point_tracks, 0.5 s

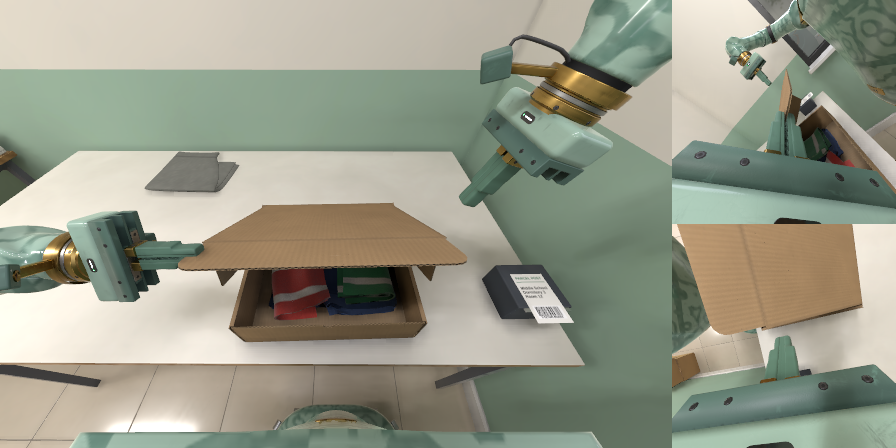R 191 -39 315, -29 63 72, -1 -76 65, 0. L -190 40 295, 100 -2 1, 2 94 33, 2. Base. Head 0 49. Camera 566, 0 -66 -75
0: (556.8, 110.6, 0.228)
1: (474.0, 200.1, 0.308)
2: (468.1, 190.5, 0.321)
10: (99.4, 255.4, 0.294)
11: (193.0, 261.0, 0.299)
12: (189.2, 245.9, 0.292)
base: (0.000, 0.000, 0.000)
head: (-0.001, 0.851)

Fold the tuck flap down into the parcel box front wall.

0: (556.9, 110.6, 0.228)
1: (474.0, 200.1, 0.308)
2: (468.1, 190.5, 0.321)
10: (103.5, 262.9, 0.300)
11: (196.6, 266.4, 0.307)
12: (190.8, 256.0, 0.295)
